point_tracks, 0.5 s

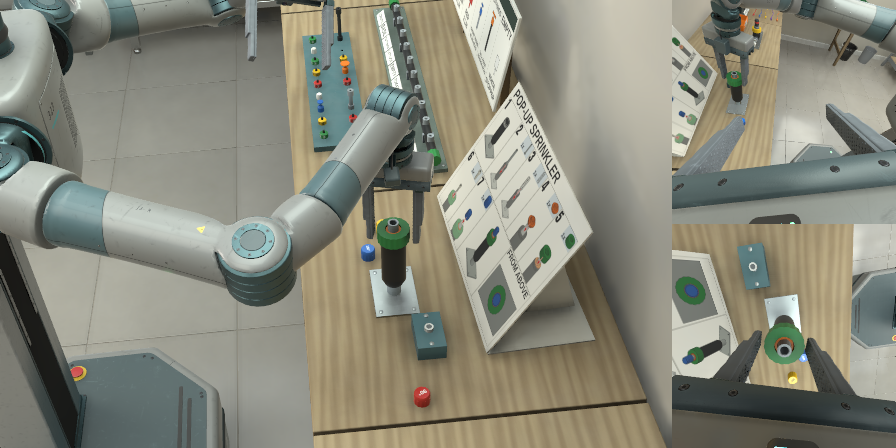R 100 14 1615, 5 74 67, -98 -10 18, 69. L -84 -302 1681, 0 98 -21, -95 -6 -31, 128. Camera 1258, -5 -74 -67
0: (392.0, 178.0, 1.534)
1: (418.0, 233.6, 1.607)
2: (367.6, 228.4, 1.623)
10: (289.1, -4.6, 1.706)
11: (248.9, 51.6, 1.658)
12: (327.4, 61.5, 1.704)

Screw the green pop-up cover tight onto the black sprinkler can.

0: (392.0, 178.0, 1.534)
1: (406.2, 216.7, 1.641)
2: (378.4, 245.9, 1.589)
10: (289.0, -4.6, 1.706)
11: (248.8, 51.7, 1.658)
12: (327.4, 61.4, 1.704)
